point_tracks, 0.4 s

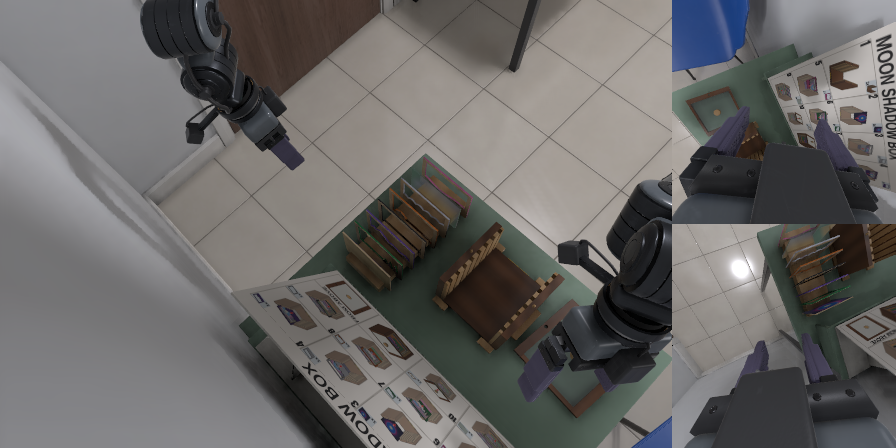R -82 -123 915, 43 42 80, 46 66 -59, 49. L 271 183 642, -15 69 71, -97 4 -24, 94. Base. Camera 1039, -10 -36 -93
0: (245.1, 106.1, 0.819)
1: (277.2, 137.1, 0.936)
2: (294.3, 161.2, 0.895)
10: (621.3, 321.7, 0.557)
11: (524.8, 385.7, 0.628)
12: (610.0, 375.1, 0.656)
base: (0.000, 0.000, 0.000)

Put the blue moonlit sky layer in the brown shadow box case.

0: (263.0, 128.2, 0.830)
1: (300.6, 157.6, 0.939)
2: (306.5, 184.2, 0.903)
10: (621.1, 321.6, 0.557)
11: (524.6, 385.5, 0.628)
12: (609.8, 375.0, 0.656)
